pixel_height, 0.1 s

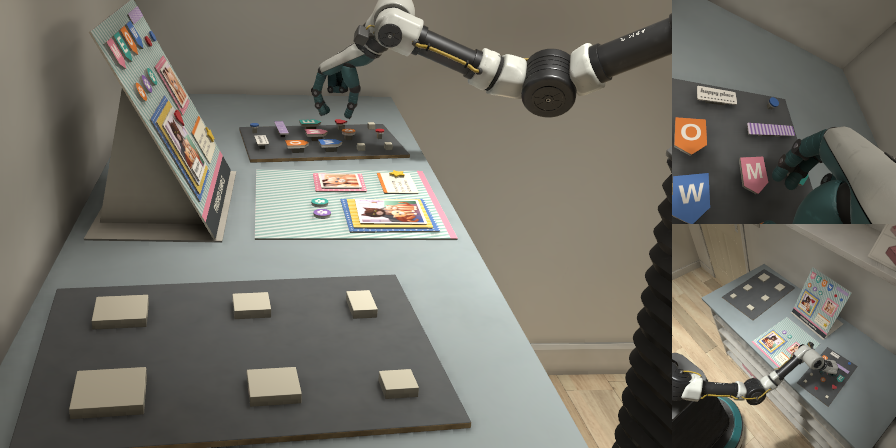R 16 436 1608, 0 100 0, -90 0 45, 36, tips 15 21 124, 24 72 126, 6 72 125, -10 40 66, -22 39 60. Base. Camera 506, 1 39 92, 100 -4 0

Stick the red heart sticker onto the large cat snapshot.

R339102073500508500501t500501500i500500500m500500500r500500500l500500500 B500500500
